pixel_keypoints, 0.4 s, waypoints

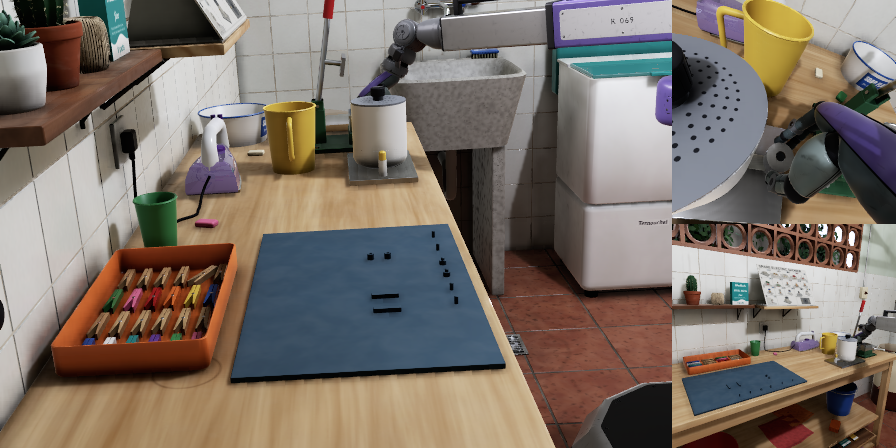R 98 -230 2032, 15 99 2, -93 13 34, 34, tips 14 22 122, 25 70 124, 7 72 123, -8 30 76, -17 31 67. Base. Camera 513, -6 -95 -32

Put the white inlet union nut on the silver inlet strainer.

R523283492547351508531360490t500501500i499500500m500500500r500500500l500500500 B500500500
